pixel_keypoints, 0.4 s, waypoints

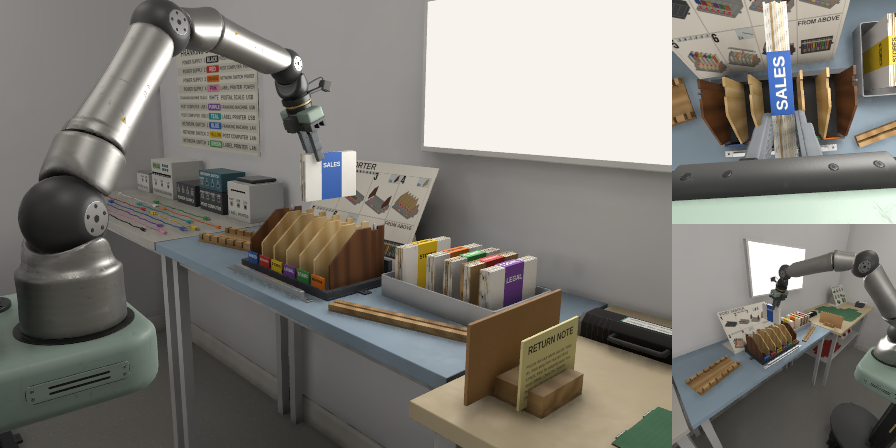R -51 -167 1402, 29 86 43, 64 16 -75, 23. Base. Camera 1238, 0 -98 -21

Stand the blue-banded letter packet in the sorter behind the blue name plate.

R420338560433402552438403565
